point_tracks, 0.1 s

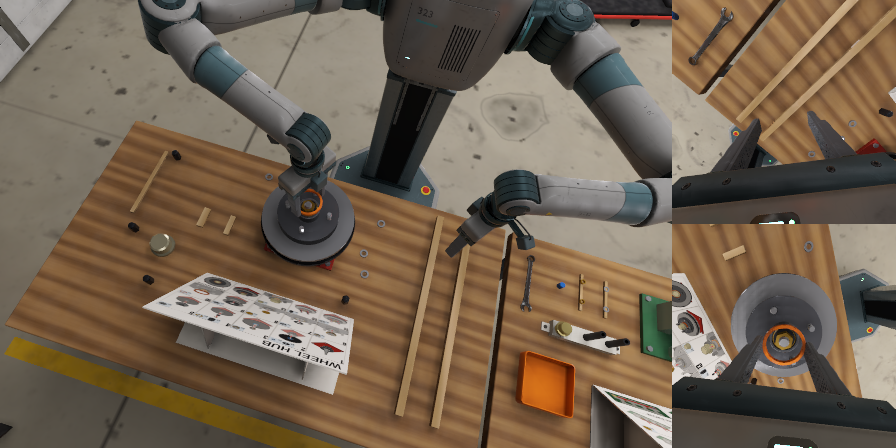R -68 -58 948, -6 39 92, 70 -64 32, 71. L 317 44 946, -6 39 92, -80 53 -28, 80. Base. Camera 1044, 6 -39 -92
0: (306.8, 175.1, 0.838)
1: (293.9, 211.2, 0.934)
2: (320.4, 188.5, 0.963)
10: (483.5, 221.5, 0.836)
11: (448.7, 251.8, 0.932)
12: (477.4, 230.0, 0.960)
base: (0.000, 0.000, 0.000)

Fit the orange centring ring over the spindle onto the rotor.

0: (307.0, 176.4, 0.845)
1: (295.6, 210.8, 0.942)
2: (319.0, 190.7, 0.968)
10: (483.5, 221.4, 0.836)
11: (448.7, 251.7, 0.932)
12: (477.4, 230.0, 0.960)
